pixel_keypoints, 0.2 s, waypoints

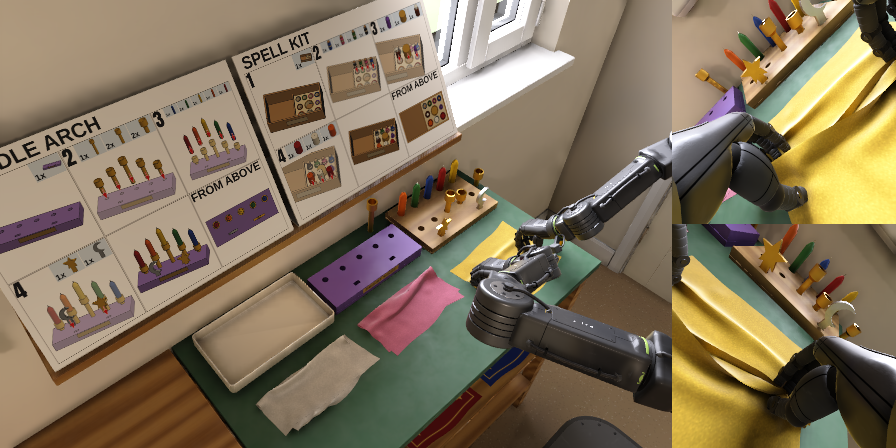R 493 67 1437, -1 69 72, -65 -55 52, 10, tips 13 29 104, 18 50 105, 3 51 105, -11 46 102, -23 48 92. L 380 151 1355, 0 69 72, 65 55 -53, 40, tips 12 -14 105, 18 -67 106, 3 -66 105, -10 -65 102, -23 -67 92. Base. Camera 1091, 0 -70 -72

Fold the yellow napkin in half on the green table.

R698489501689540502683534499t500509497i499495498m500497499r500500500l499501500 L662543501660600502644581499t500497500i500501500m500504500r500504500l500504500 B500499500
